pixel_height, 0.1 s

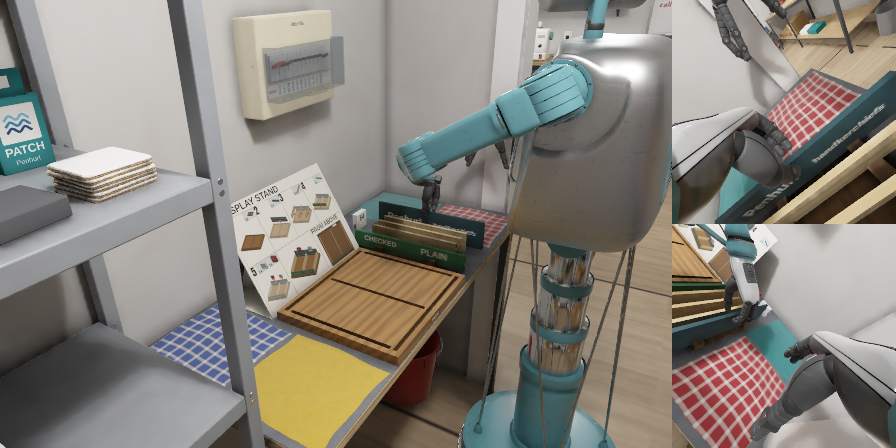R 462 529 1552, 0 100 0, -92 0 40, 96, tips 15 -12 123, 21 106 124, 4 106 125. L 265 638 1456, 0 100 0, -55 0 -83, 24, tips 15 -28 124, 21 -67 125, 4 -67 126. Base. Camera 742, -2 42 91, 100 4 0

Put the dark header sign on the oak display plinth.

L428213090500500500501t500501500i500500500m500500500 B500500500
